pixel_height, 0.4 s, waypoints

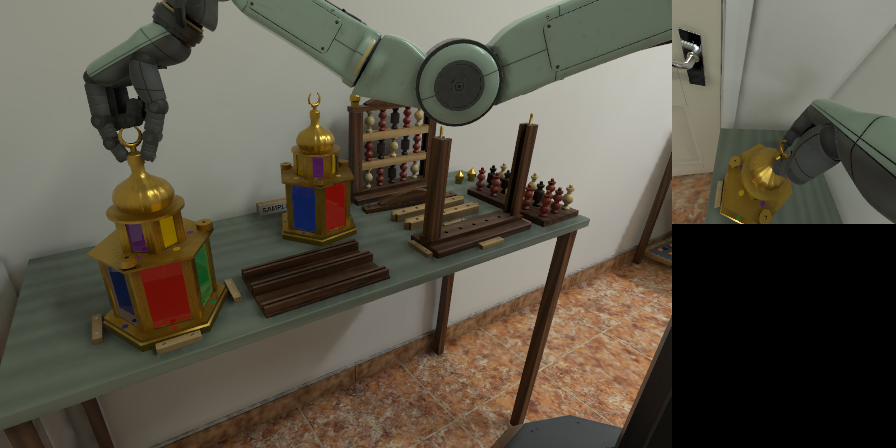R -281 148 552, -1 98 -19, -100 0 5, 6, tips 18 37 149, 22 71 150, 8 54 84, -13 50 75. Base. Camera 423, 0 43 90, 100 1 0

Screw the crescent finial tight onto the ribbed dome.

R132148275500500500507t501495499i499505500m500500499r500500499 B500500500
